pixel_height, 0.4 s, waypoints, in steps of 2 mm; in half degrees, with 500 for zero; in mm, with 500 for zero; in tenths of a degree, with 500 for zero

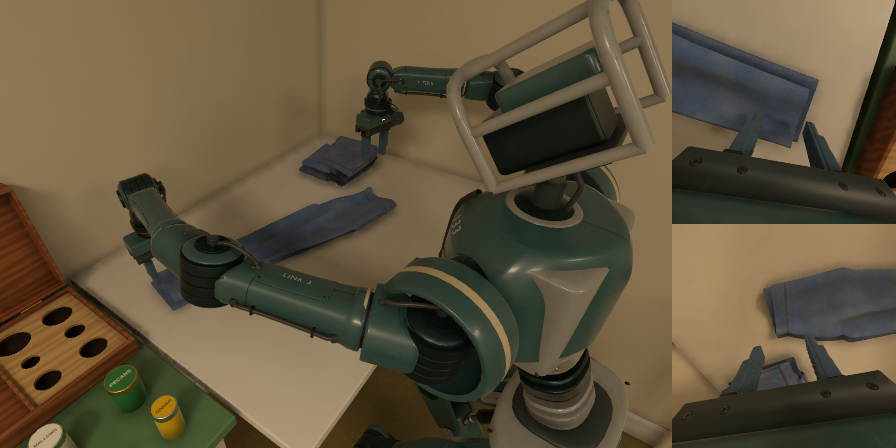R 106 526 1023, -1 100 0, -72 -1 -69, 55. L -358 629 665, 4 100 3, -72 5 -70, 53. Base. Camera 1465, 0 60 80, 100 -1 0

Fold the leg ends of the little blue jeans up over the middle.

R373153470 L173282399500500500500
